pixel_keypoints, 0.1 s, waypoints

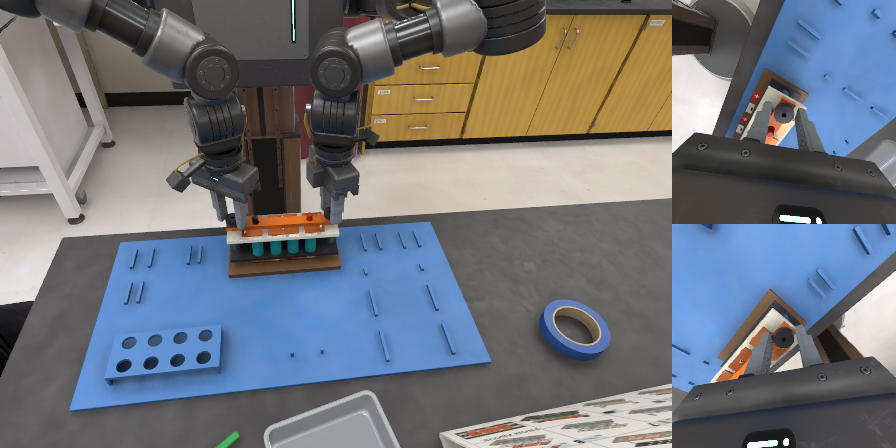R -192 -12 787, -4 73 69, -89 -34 30, 33. L -9 -26 812, -4 73 68, 43 63 -64, 33. Base. Camera 662, 5 -72 -69

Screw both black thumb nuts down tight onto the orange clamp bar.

R387410499410491508382486493 L497400500504490505484468496 B500500500
